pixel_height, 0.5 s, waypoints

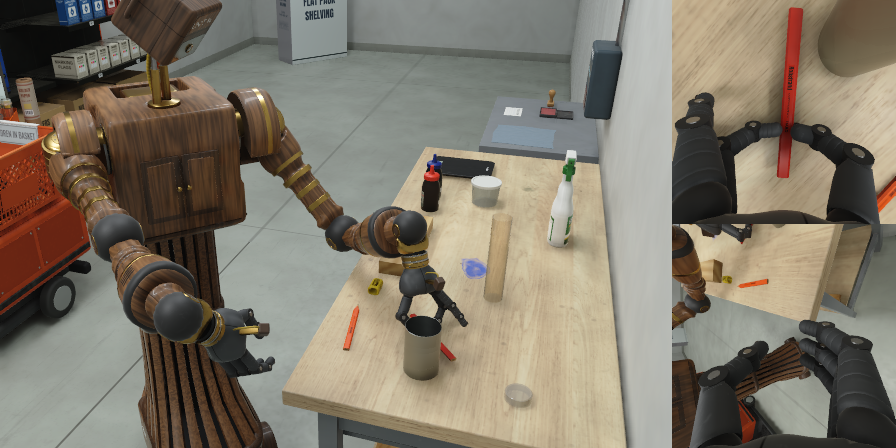R -151 745 969, 43 70 57, 4 62 -79, 36, tips 0 -27 145, 23 26 147, 0 26 147, -23 26 147. L 197 865 1192, 17 93 -33, -92 3 -39, 8, tips 0 16 129, 23 -83 143, 0 -9 131, -23 -96 135. Camera 883, 0 45 89, 100 1 0

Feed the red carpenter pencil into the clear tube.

R270339153515524505501t500500500i500499500m500499500r500499500 L428297104488491509492t500495498i500500500m500505498r500512507
